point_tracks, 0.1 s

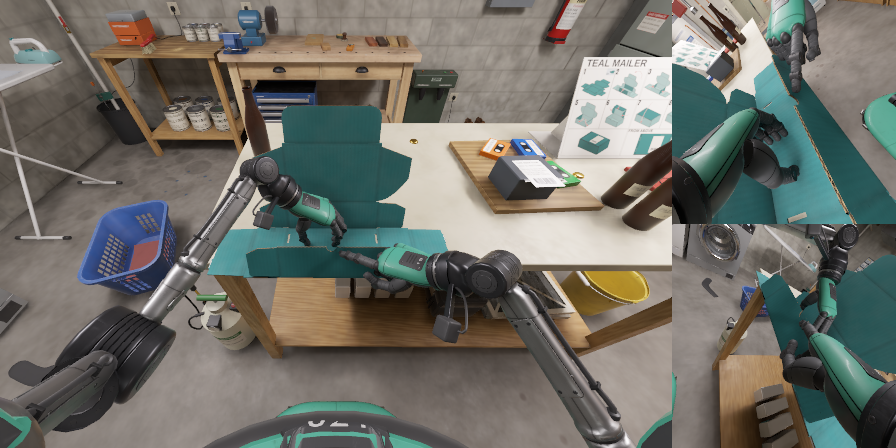R 94 130 511, -16 58 80, -80 -56 24, 0, tips 32 81 83, 23 148 90, 6 40 64, -10 38 59, -21 37 55. L -37 41 592, 0 67 74, -100 2 -2, 50, tips 15 -15 124, 21 -80 125, 4 -80 125, -13 -80 122, -27 -82 109. Base. Head 0 45. Camera 1384, 0 -67 -74
0: (402.0, 259.2, 0.415)
1: (384.3, 288.7, 0.509)
2: (376.2, 282.8, 0.514)
3: (0.032, 0.081, 0.083)
4: (0.023, 0.148, 0.090)
5: (0.006, 0.040, 0.064)
6: (-0.010, 0.038, 0.059)
7: (-0.021, 0.037, 0.055)
10: (316.8, 204.0, 0.503)
11: (305.1, 240.7, 0.592)
12: (334.2, 240.0, 0.593)
13: (0.015, -0.015, 0.124)
14: (0.021, -0.080, 0.125)
15: (0.004, -0.080, 0.125)
16: (-0.013, -0.080, 0.122)
17: (-0.027, -0.082, 0.109)
base: (0.000, 0.000, 0.000)
head: (0.002, 0.786)

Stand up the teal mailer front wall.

0: (394.2, 241.7, 0.431)
1: (387.2, 279.3, 0.517)
2: (378.7, 274.4, 0.524)
4: (0.022, 0.148, 0.090)
7: (-0.020, 0.037, 0.055)
10: (317.2, 206.0, 0.508)
11: (304.7, 242.2, 0.596)
12: (333.9, 241.7, 0.598)
14: (0.021, -0.083, 0.126)
15: (0.004, -0.079, 0.125)
16: (-0.013, -0.079, 0.122)
